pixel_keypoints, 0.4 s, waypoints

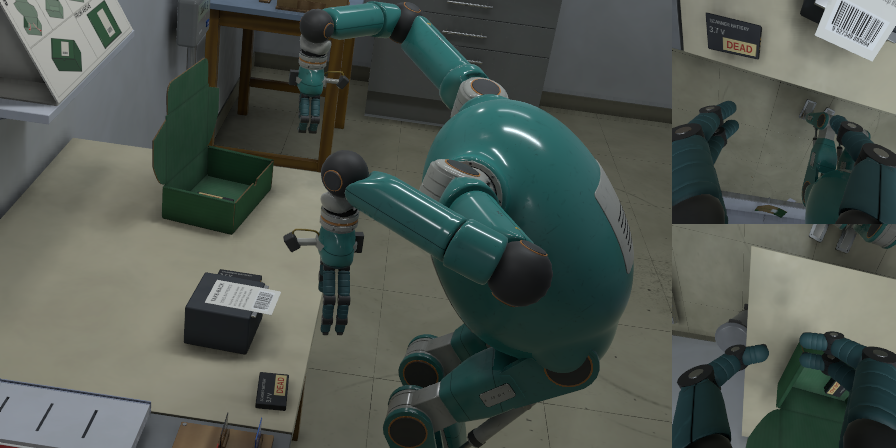R -70 -212 2185, -13 88 46, 14 48 -87, 30, tips 0 -24 130, 12 23 131, -12 23 131. L -12 130 1594, -11 88 47, -13 -48 87, 104, tips 0 61 145, 12 -60 147, -12 -60 146. Base. Camera 972, 11 -88 -46

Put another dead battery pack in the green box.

R474280500466351499469362501t500500500i500500500m500500501 L444626467440686471435759464t500499500i500500500m500500500 B499500500
